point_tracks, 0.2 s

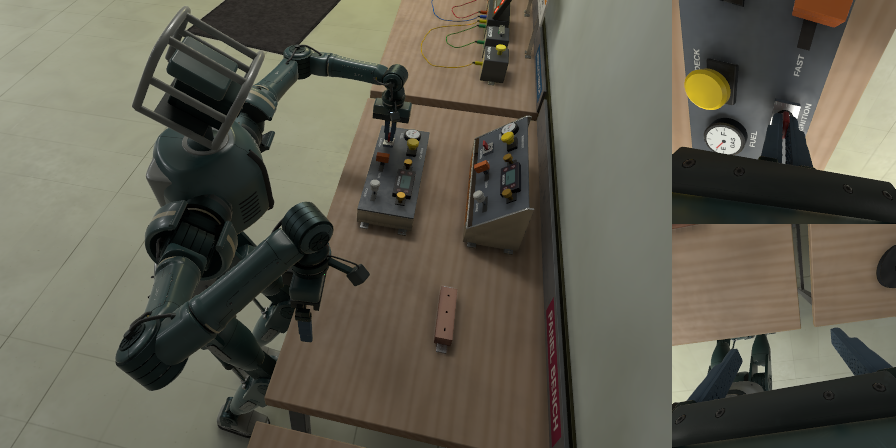R -42 147 929, 0 68 73, -15 72 -67, 110. L 170 -279 1651, -1 68 74, -97 -18 15, 6. Base. Camera 1107, 0 -68 -73
0: (308.9, 263.6, 0.842)
1: (317.7, 276.7, 0.973)
2: (304.9, 337.4, 0.886)
10: (391.9, 102.9, 1.563)
11: (384.5, 134.4, 1.653)
12: (392.5, 135.6, 1.649)
base: (0.000, 0.000, 0.000)

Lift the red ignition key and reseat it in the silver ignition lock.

0: (309.2, 263.5, 0.842)
1: (317.9, 276.6, 0.973)
2: (305.1, 337.3, 0.886)
10: (391.7, 105.5, 1.569)
11: (385.1, 136.8, 1.659)
12: (391.4, 137.8, 1.656)
